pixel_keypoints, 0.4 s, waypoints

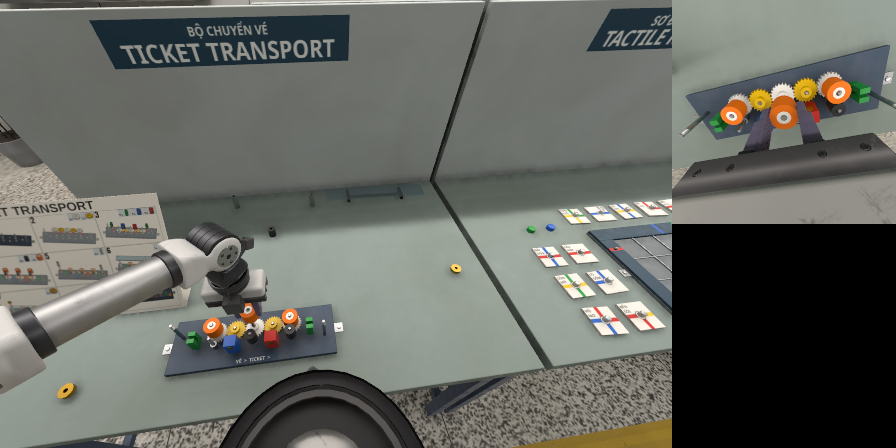R -193 191 580, 1 69 72, 99 -9 8, 34. Base. Camera 1471, 0 -69 -72

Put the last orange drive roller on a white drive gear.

R395589504407633506416631501
